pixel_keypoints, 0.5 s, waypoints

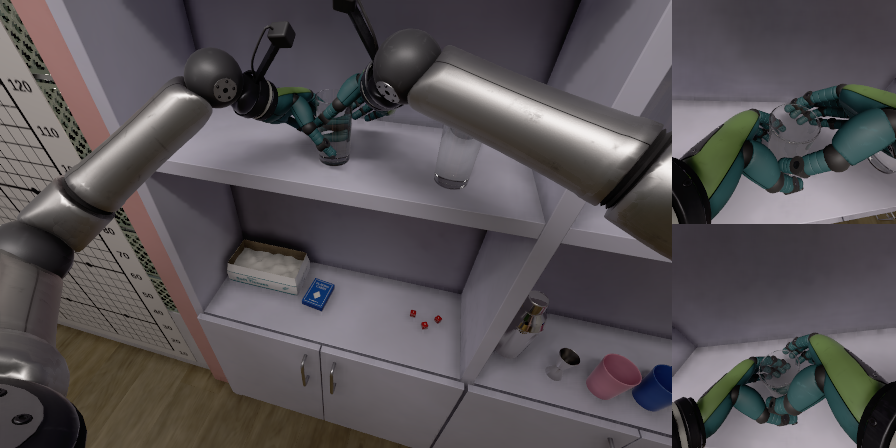R -3 -187 574, -63 26 73, 50 -57 65, 76, tips 15 6 124, 21 97 126, 5 97 125, -12 93 121, -28 98 106. L -5 -152 605, 68 59 43, -10 66 -74, 78, tips 14 0 124, 21 -93 126, 4 -93 126, -13 -89 122, -27 -90 109. Camera 858, 0 -74 -67

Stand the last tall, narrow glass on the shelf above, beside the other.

R553266491481351479516313503t499479497i500500500m500500500r500504500l500500500 L441289498489390492496347503t502505500i500498500m500497499r500493500l500493498
